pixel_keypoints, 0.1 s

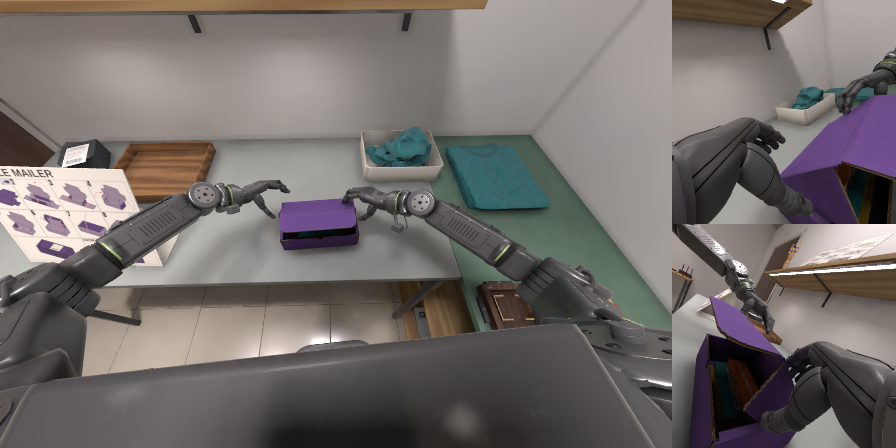R 52 -42 673, -53 39 75, -68 -72 -10, 55, tips 12 6 104, 18 76 105, 3 72 105, -10 73 103, -23 75 92. L -169 -63 668, 58 45 68, -41 88 -23, 75, tips 13 4 104, 18 -83 105, 3 -83 105, -11 -84 103, -24 -83 88. Base. Head -6 57. Camera 661, 0 -54 -84

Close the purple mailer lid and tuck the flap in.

R543448500524490499509466501t500500500i500497500m500500500r500500500 L407422529435481494449439522t500500500i500500500m500500500r500500500l500500500 B500500500
